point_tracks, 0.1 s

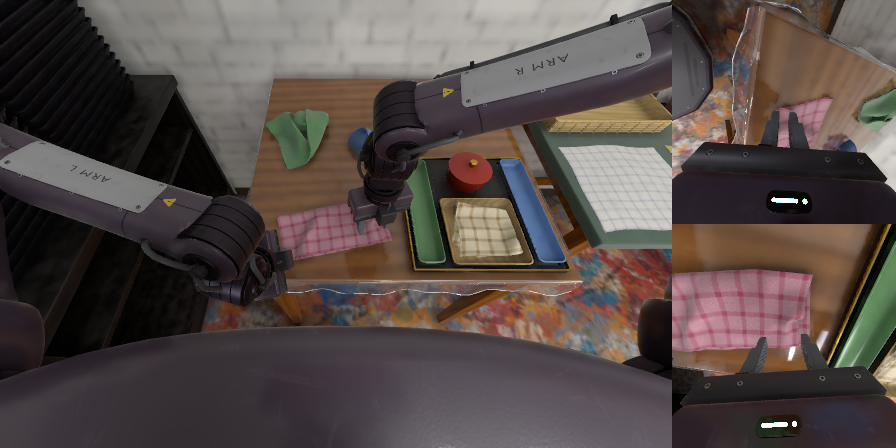R 81 3 581, 0 50 87, 96 -23 14, 48. L -112 69 555, 10 1 100, -19 -98 3, 13. Base. Head 0 60. Camera 1247, 0 -50 -87
0: (380.5, 191.2, 0.477)
1: (357.5, 227.9, 0.577)
2: (386.7, 220.7, 0.586)
10: (259.4, 264.7, 0.435)
11: (279.9, 248.4, 0.555)
12: (282.7, 263.9, 0.554)
base: (0.000, 0.000, 0.000)
head: (0.000, 1.046)

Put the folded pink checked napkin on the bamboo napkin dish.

0: (371.6, 184.9, 0.466)
1: (347.7, 223.6, 0.565)
2: (381.6, 216.0, 0.575)
10: (249.6, 252.9, 0.428)
11: (271.0, 247.3, 0.549)
12: (273.1, 263.1, 0.544)
